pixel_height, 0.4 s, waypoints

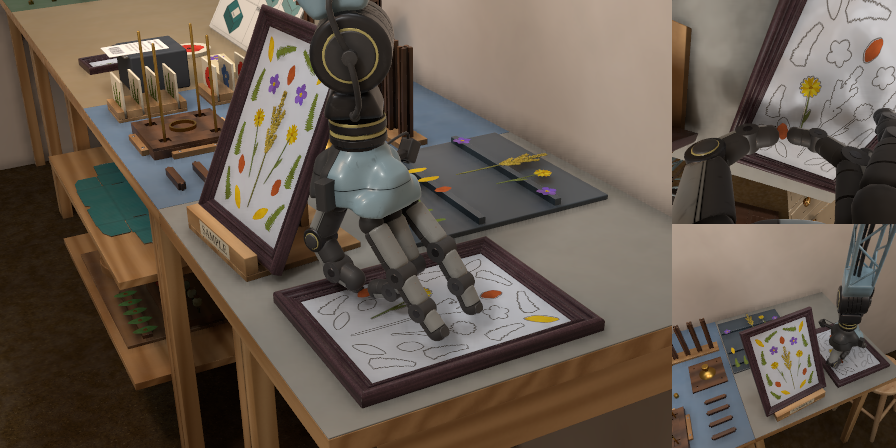R 13 537 932, 2 100 -2, 76 -3 -65, 9, tips 0 -18 158, 30 117 163, 0 14 160, -30 116 164. Camera 560, -2 44 90, 100 4 0

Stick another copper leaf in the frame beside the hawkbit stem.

R368298012500500500498t500501500i500501500m500498499r500505496
